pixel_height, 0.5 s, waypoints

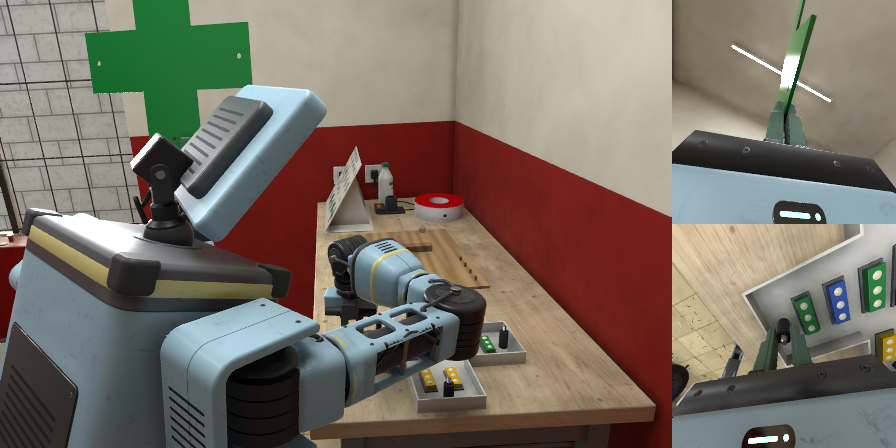R 11 591 943, 0 100 0, 99 0 -15, 18. L -341 158 1093, 2 -100 7, -23 -8 -97, 4. Base. Camera 635, -1 32 95, 100 5 0

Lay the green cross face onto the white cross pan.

R352342038500500499510 L187141478500500500496 B500500500
